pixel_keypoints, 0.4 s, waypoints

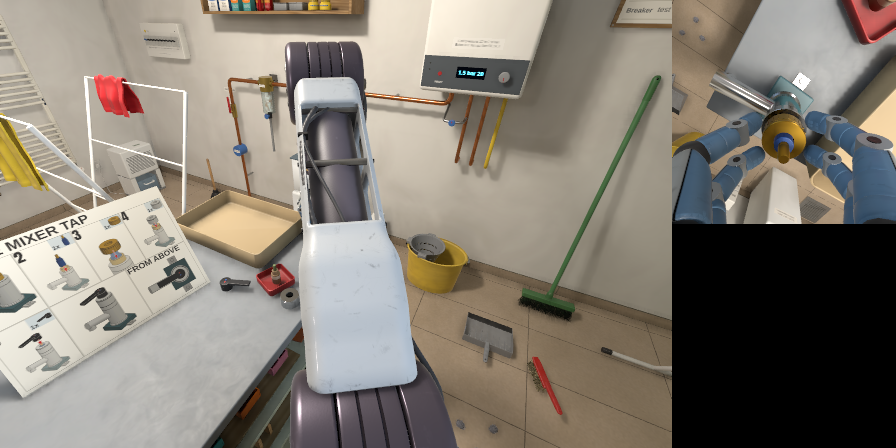R -58 -24 951, 0 83 56, -99 7 -11, 39, tips 19 -27 147, 18 28 147, -18 27 147, -18 -27 147. Camera 643, 0 -82 -57

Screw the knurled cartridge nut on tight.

R479435501486480522474495478t500499499i500501499m500500499r500499499
